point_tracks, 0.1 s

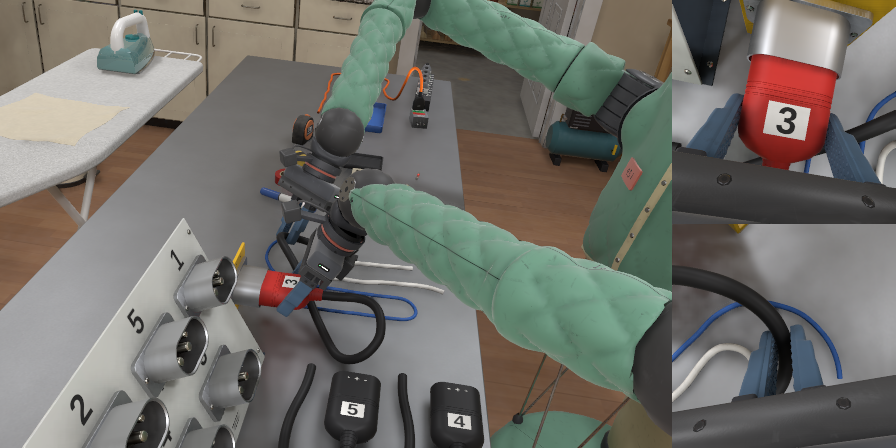R -88 20 1138, -46 88 14, -75 -46 47, 14. L -71 108 976, -57 68 46, 13 -48 87, 69. Camera 652, 9 -86 -50
0: (316.3, 175.6, 1.122)
1: (293.3, 238.2, 1.131)
2: (280.3, 229.6, 1.146)
10: (333.4, 240.3, 0.921)
11: (295.2, 275.8, 1.015)
12: (284.4, 308.5, 0.937)

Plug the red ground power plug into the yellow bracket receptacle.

0: (314.4, 174.9, 1.123)
1: (288.8, 235.8, 1.135)
2: (281.1, 230.7, 1.144)
10: (320.9, 239.6, 0.922)
11: (282.3, 276.7, 1.011)
12: (271.5, 305.2, 0.941)
